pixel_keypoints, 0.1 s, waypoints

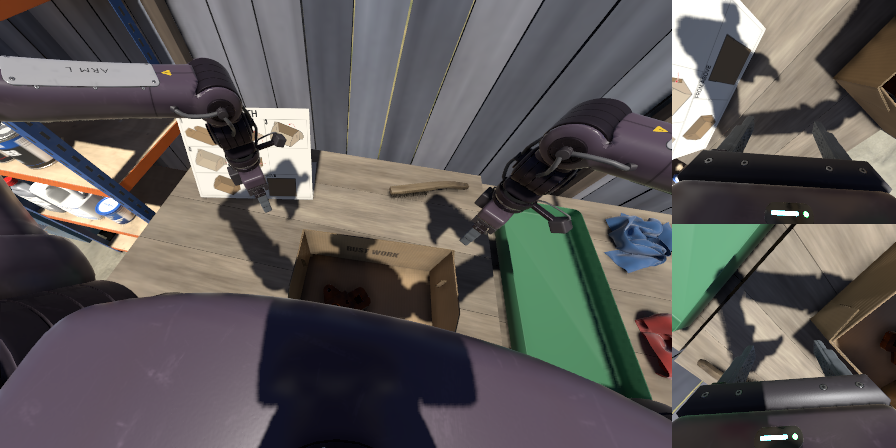R 350 12 557, 2 49 87, -76 58 -31, 84. L -202 -78 609, 0 50 87, 46 77 -45, 84. Base. Camera 680, 0 -50 -87

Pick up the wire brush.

R668460513648485511626520510 L411405515432474513421434512 B523502516
